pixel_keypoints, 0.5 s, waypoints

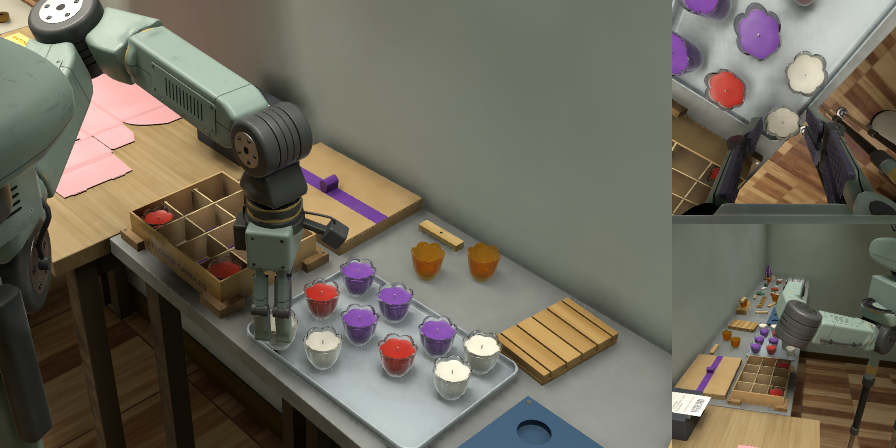R -71 108 1269, 0 82 57, -16 56 -81, 54. Base. Camera 877, 0 -82 -58

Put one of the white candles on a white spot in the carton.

R439512500448606497437655504 B500500500
